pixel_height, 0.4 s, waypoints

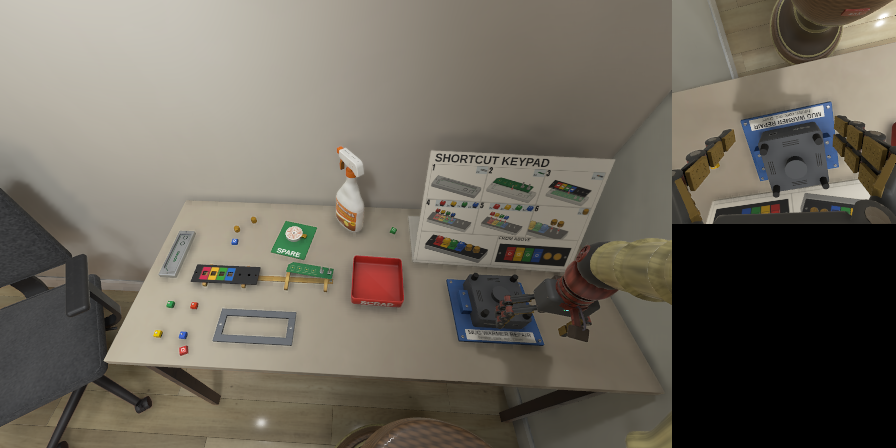R 467 721 276, 0 100 0, -98 0 22, 132. Base. Camera 878, 0 77 64, 100 0 0

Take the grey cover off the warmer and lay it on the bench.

R527326157500500500500 B485560521
